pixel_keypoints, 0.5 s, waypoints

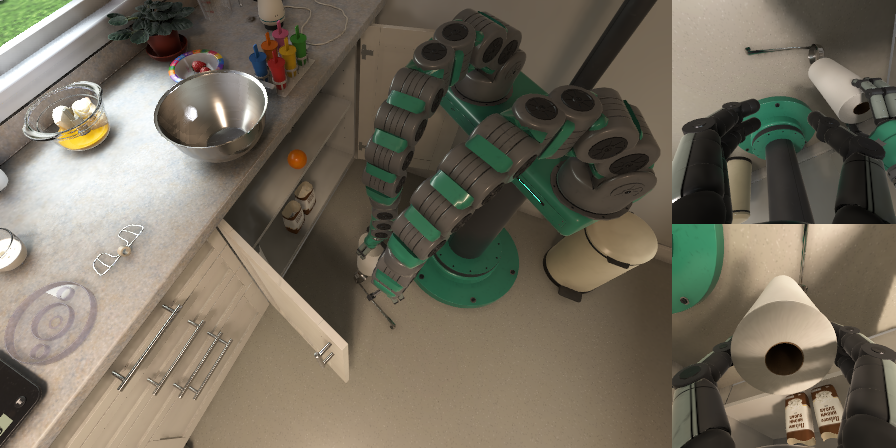R 144 94 1370, -5 40 91, -77 56 -29, 88, tips 0 -54 146, 12 50 147, -12 51 147. L 185 217 1184, 14 23 96, -52 -81 27, 52, tips 0 35 145, 12 -34 146, -12 -34 146. Camera 1395, -4 -50 -87

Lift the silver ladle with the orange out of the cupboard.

R539517502544524499526542504t500515500i500486500m500489500 L556593525549585522560610521t500500500i500500500m500500500
